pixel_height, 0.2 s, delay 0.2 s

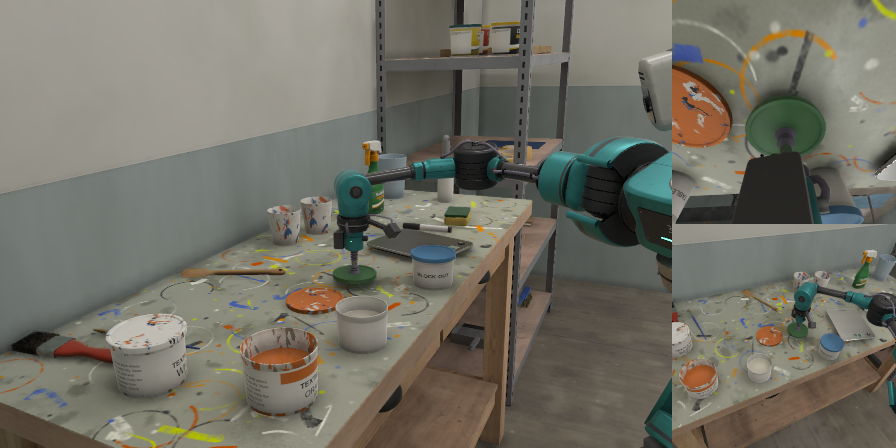R 24 444 1167, -1 100 0, 32 1 95, 0. Camera 468, -1 28 96, 100 3 0

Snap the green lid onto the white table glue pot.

R355262070499500504500
